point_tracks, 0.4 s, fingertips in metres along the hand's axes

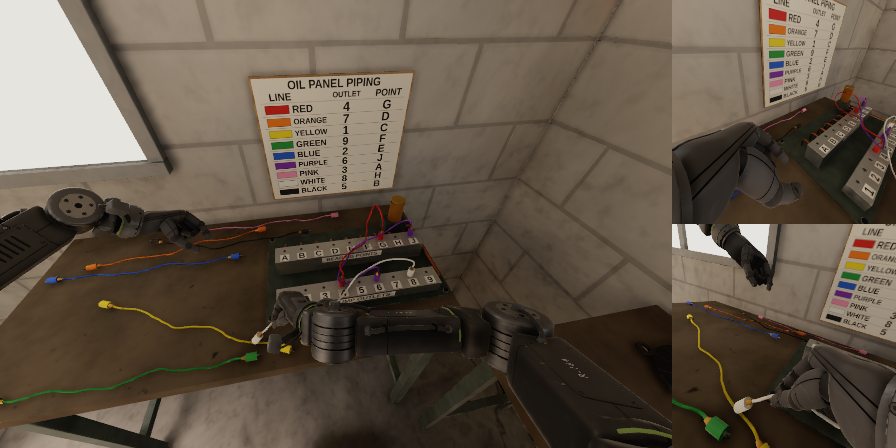R -129 207 520, -51 66 55, -27 -73 63, 0, tips 13 34 106, 13 46 106, 5 38 53, -8 36 47, -18 35 43. L -302 40 543, 63 69 34, -20 58 -79, 17, tips 13 -19 105, 13 -60 105, 5 -37 63, -9 -33 56, -18 -33 50. Base. Head 0 42. Camera 571, 0 -74 -67
0: (298.9, 291.4, 0.454)
1: (275.2, 324.4, 0.513)
2: (274.1, 315.2, 0.526)
3 thumb: (0.013, 0.034, 0.106)
4 index: (0.013, 0.046, 0.106)
5 middle: (0.005, 0.038, 0.053)
6 ring: (-0.008, 0.036, 0.047)
7 little: (-0.018, 0.035, 0.043)
10: (151.8, 202.0, 0.502)
11: (194.3, 246.3, 0.528)
12: (205.0, 235.7, 0.557)
13 thumb: (0.013, -0.019, 0.105)
14 index: (0.013, -0.060, 0.105)
15 middle: (0.005, -0.037, 0.063)
16 ring: (-0.009, -0.033, 0.056)
17 little: (-0.018, -0.033, 0.050)
base: (0.000, 0.000, 0.000)
head: (0.001, 0.733)

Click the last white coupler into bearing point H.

0: (289.8, 294.5, 0.439)
1: (267.2, 319.7, 0.511)
2: (268.2, 310.2, 0.523)
3 thumb: (0.014, 0.054, 0.098)
4 index: (0.017, 0.027, 0.098)
6 ring: (-0.009, 0.036, 0.047)
10: (151.9, 202.0, 0.502)
11: (194.4, 246.3, 0.528)
12: (205.0, 235.8, 0.557)
13 thumb: (0.012, -0.018, 0.105)
17 little: (-0.017, -0.033, 0.049)
